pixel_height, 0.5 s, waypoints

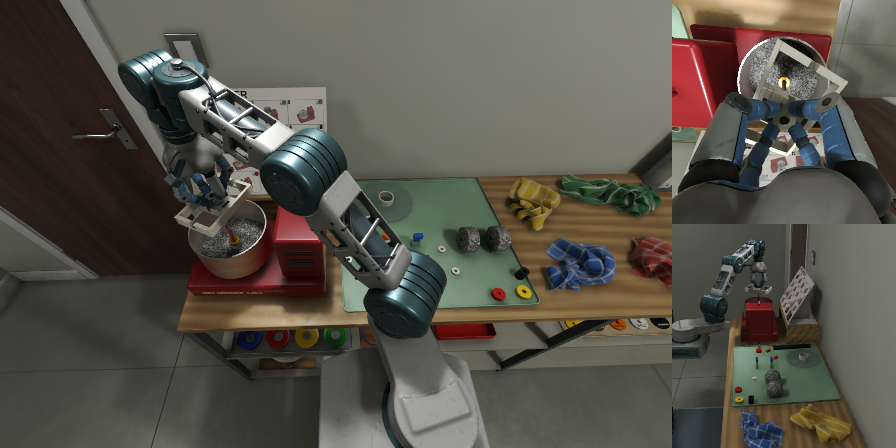R -285 470 452, 0 100 0, -75 0 66, 22, tips 0 -20 156, 21 0 156, 0 21 156, -20 0 156. Base. Camera 774, 0 79 62, 100 0 0

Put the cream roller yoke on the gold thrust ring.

R222215229500500500486t500519490i470498481m499470481r531498479
